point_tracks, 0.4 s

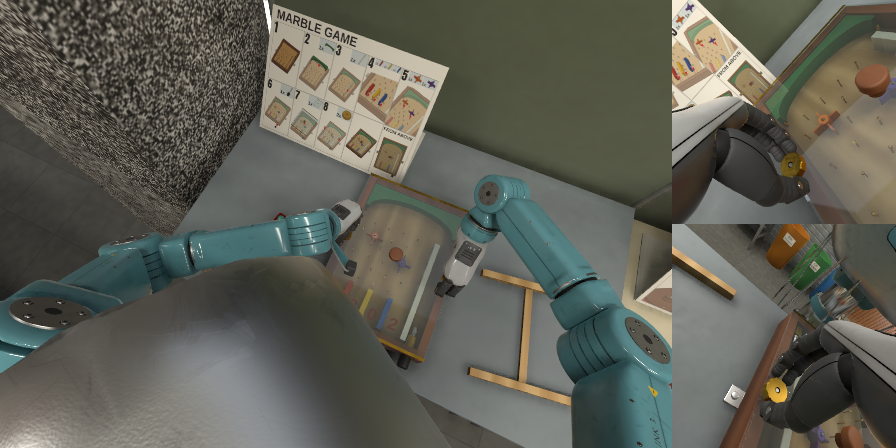R 240 115 755, -2 39 92, -52 78 -34, 29, tips 15 25 124, 24 69 125, 6 69 125. L 20 19 793, -1 40 91, -52 78 -35, 29, tips 16 -24 125, 24 -69 126, 6 -69 125. Base. Camera 808, 1 -40 -92
0: (468.9, 260.8, 0.644)
1: (453.0, 267.7, 0.763)
2: (443.5, 287.0, 0.746)
3: (0.015, 0.025, 0.124)
4: (0.024, 0.069, 0.125)
5: (0.006, 0.069, 0.125)
10: (346.0, 207.8, 0.683)
11: (338.4, 240.5, 0.785)
12: (349.8, 223.1, 0.802)
13: (0.016, -0.024, 0.125)
14: (0.024, -0.069, 0.126)
15: (0.006, -0.069, 0.125)
base: (0.000, 0.000, 0.000)

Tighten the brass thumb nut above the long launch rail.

0: (469.1, 260.3, 0.644)
1: (445.9, 266.1, 0.764)
2: (451.9, 288.7, 0.744)
3: (0.014, 0.024, 0.124)
5: (0.006, 0.068, 0.125)
10: (346.6, 208.8, 0.682)
11: (346.0, 242.5, 0.783)
12: (342.7, 222.0, 0.802)
14: (0.024, -0.069, 0.125)
15: (0.006, -0.068, 0.125)
